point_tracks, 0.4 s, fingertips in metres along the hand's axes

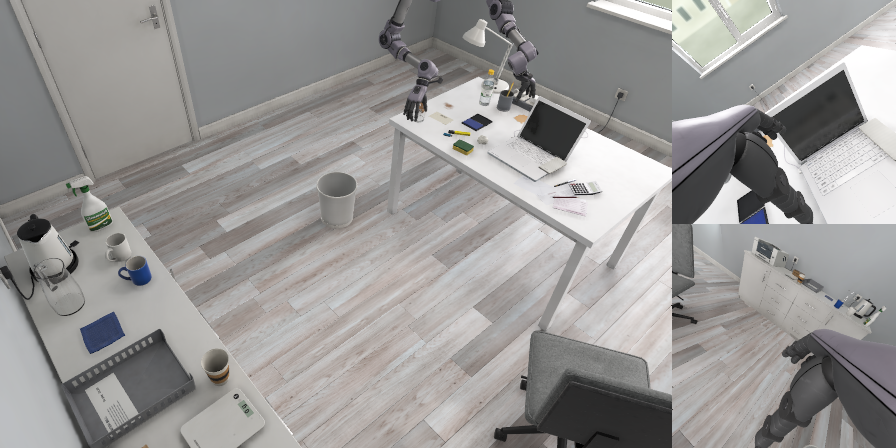R 418 -548 2543, 13 80 59, -61 53 -59, 96, tips 15 -12 123, 26 105 124, 5 106 125, -16 106 122, -40 102 103. L 942 -630 2547, -1 81 58, -81 33 -48, 96, tips 15 12 123, 26 -105 124, 5 -106 125, -16 -106 122, -40 -102 103. Base. Camera 2336, 0 -72 -69
0: (418.0, 90.3, 2.472)
1: (424.8, 108.5, 2.577)
2: (412.8, 118.0, 2.509)
3 thumb: (0.015, -0.012, 0.123)
4 index: (0.026, 0.105, 0.124)
5 middle: (0.005, 0.106, 0.125)
6 ring: (-0.016, 0.106, 0.122)
7 little: (-0.040, 0.102, 0.103)
10: (529.1, 73.1, 2.477)
11: (516.2, 99.3, 2.519)
12: (531.0, 94.3, 2.574)
13 thumb: (0.015, 0.012, 0.123)
14 index: (0.026, -0.105, 0.124)
15 middle: (0.005, -0.106, 0.125)
16 ring: (-0.016, -0.106, 0.122)
17 little: (-0.040, -0.102, 0.103)
base: (0.000, 0.000, 0.000)

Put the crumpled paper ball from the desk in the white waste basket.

base: (0.000, 0.008, 0.018)
